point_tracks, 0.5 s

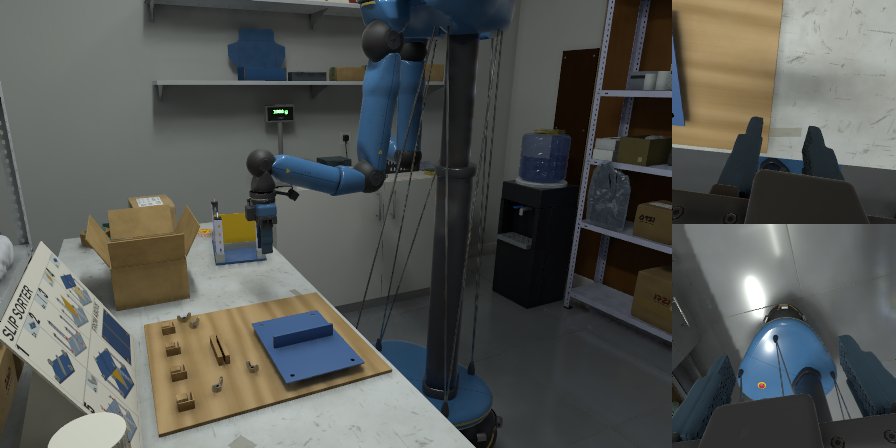R 160 -201 2055, 0 96 28, 94 -10 33, 94. L -190 60 1259, 0 96 29, -36 -27 89, 38. Base. Camera 573, 0 -96 -28
0: (372.1, 149.5, 2.021)
1: (359.6, 177.9, 2.036)
2: (383.3, 176.2, 2.074)
10: (262.1, 201.8, 1.225)
11: (261.7, 242.0, 1.285)
12: (266.6, 248.7, 1.233)
base: (0.000, 0.000, 0.000)

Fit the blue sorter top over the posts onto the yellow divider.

0: (372.1, 149.5, 2.021)
1: (359.5, 177.9, 2.036)
2: (383.3, 176.1, 2.074)
10: (276.7, 226.1, 1.101)
11: (275.3, 269.7, 1.160)
12: (282.2, 278.0, 1.109)
